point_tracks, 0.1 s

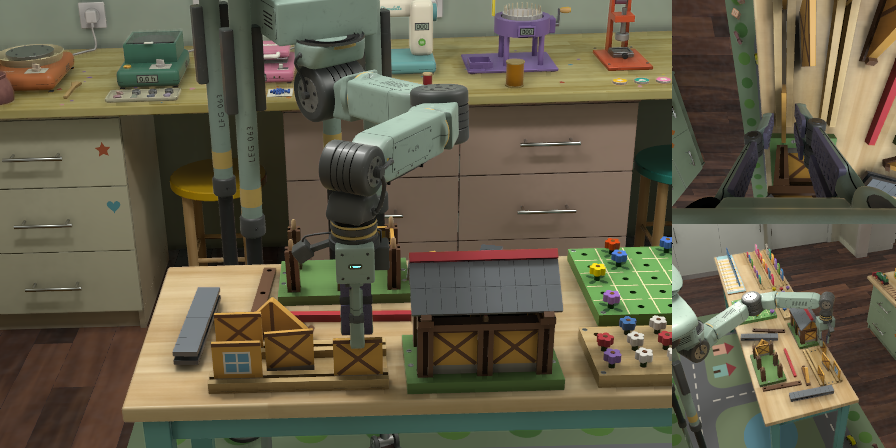R 30 149 1461, 3 91 41, 0 -41 91, 26. Base. Camera 831, -3 -91 -41
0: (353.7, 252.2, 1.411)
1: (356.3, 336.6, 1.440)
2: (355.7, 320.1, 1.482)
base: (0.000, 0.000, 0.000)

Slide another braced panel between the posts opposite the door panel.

0: (354.8, 264.7, 1.419)
1: (357.0, 346.1, 1.453)
2: (356.5, 334.2, 1.483)
